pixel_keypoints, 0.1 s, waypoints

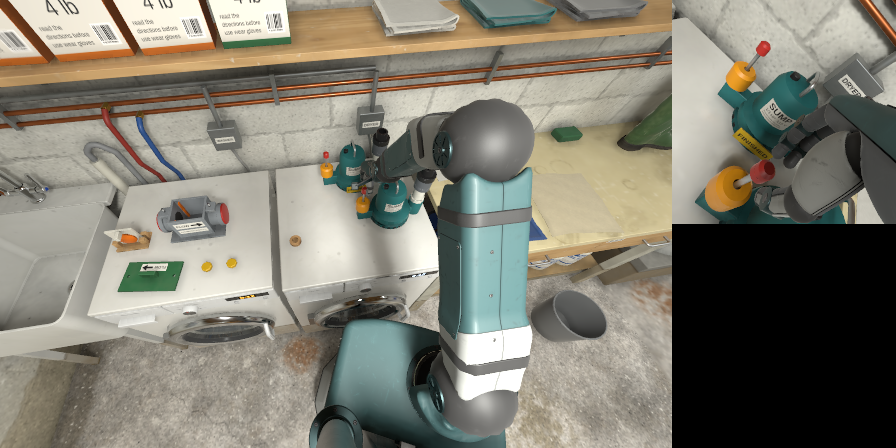R 104 -126 887, 2 52 85, -16 -84 51, 32, tips 15 23 124, 21 70 125, 4 71 125. Base. Head 15 58. Camera 879, 0 -53 -85

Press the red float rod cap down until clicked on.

R536410497534459493530437500t500500500i500500500m499501500 B500500500 E499500
